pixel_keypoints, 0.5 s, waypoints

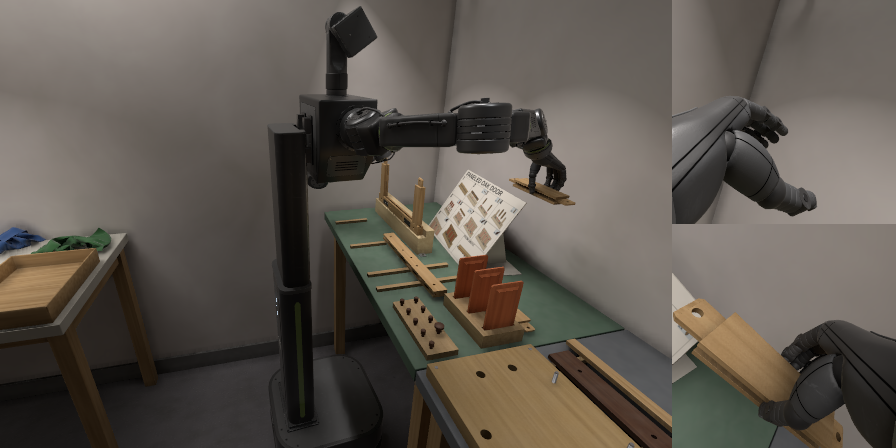R 566 -97 975, 1 92 39, 95 -13 28, 36, tips 13 14 104, 18 63 105, 4 63 105, -10 65 102, -23 61 92. L 361 -364 1421, 99 11 4, -8 92 -39, 62, tips 13 -2 104, 18 -77 105, 3 -77 106, -11 -78 102, -23 -78 91. Base. Camera 640, 0 -92 -39

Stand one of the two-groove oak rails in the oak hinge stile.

R709381501694446503706444499t502535488i499481495m501489497r500493499l499500500 L557359501587377501586352501t500500500i500499500m500500500r500500500l500499500 B386565582
